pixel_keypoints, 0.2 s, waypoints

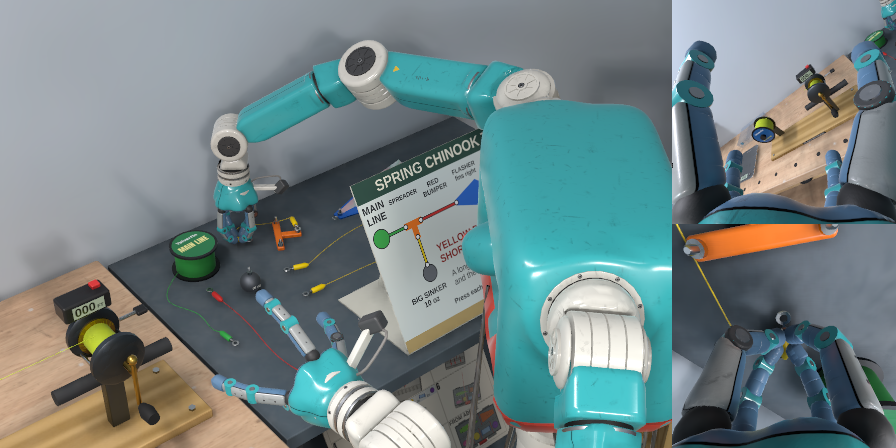R -186 22 2146, 3 84 55, -70 40 -59, 5, tips 0 -7 121, 9 0 122, 0 12 122, -10 0 122. L -69 141 1247, -64 -37 68, 76 -42 49, 126, tips 0 73 123, 73 0 123, 0 -73 123, -73 0 123. Base. Camera 1258, -3 -82 -57

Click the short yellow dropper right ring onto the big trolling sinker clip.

R400433497409510496400515499t500519486i470500475m500468475r531500474 L508763500 B500500500
